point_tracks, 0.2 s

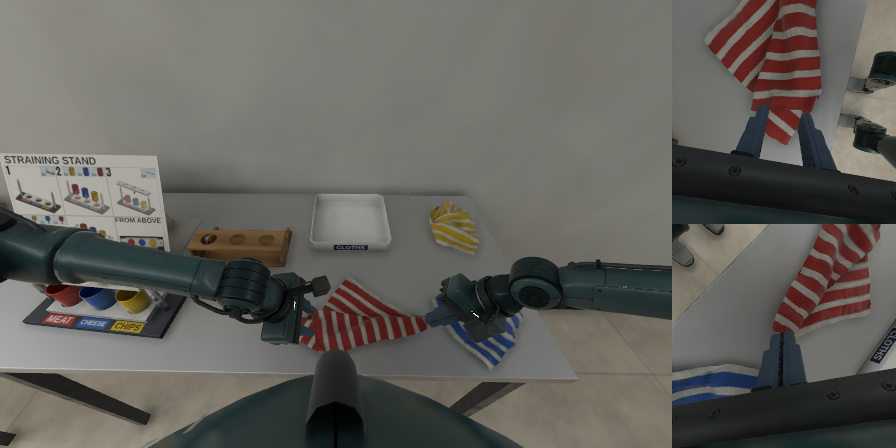R 202 198 526, -45 53 72, -75 -66 1, 2. L -56 196 511, 34 53 78, -4 83 -55, 33. Base. Head 0 43. Camera 578, 0 -73 -68
0: (482.2, 300.2, 0.440)
1: (436.0, 321.7, 0.526)
2: (428.1, 314.8, 0.526)
10: (276.6, 302.8, 0.418)
11: (306.2, 333.9, 0.497)
12: (308.8, 306.3, 0.526)
base: (0.000, 0.000, 0.000)
head: (-0.001, 0.750)

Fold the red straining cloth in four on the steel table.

0: (482.2, 300.2, 0.440)
1: (436.4, 322.0, 0.526)
2: (427.7, 314.4, 0.526)
10: (272.5, 297.7, 0.406)
11: (303.2, 331.4, 0.483)
12: (306.3, 301.8, 0.514)
